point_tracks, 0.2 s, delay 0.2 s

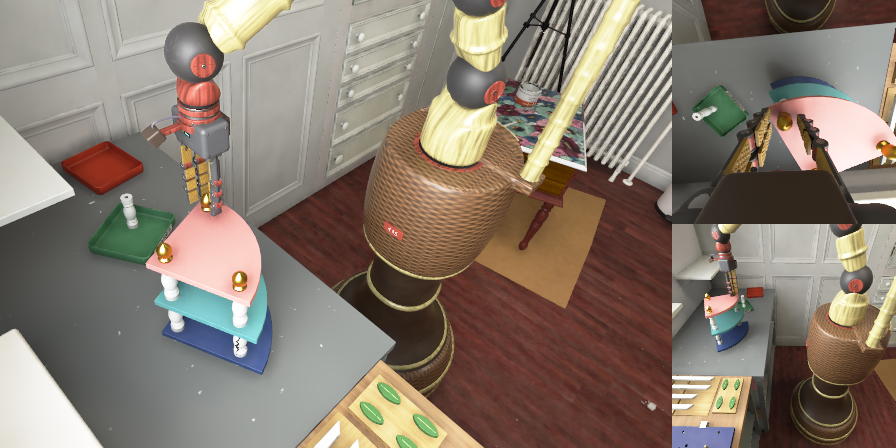R -239 -49 856, -13 71 70, 71 56 -43, 42. Base. Camera 1628, 14 -70 -70
0: (201.2, 142.9, 0.773)
1: (195.9, 187.7, 0.870)
2: (215.7, 205.7, 0.843)
base: (0.000, 0.000, 0.000)

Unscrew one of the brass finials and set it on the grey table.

0: (201.7, 143.2, 0.773)
1: (202.6, 193.5, 0.862)
2: (209.9, 200.2, 0.852)
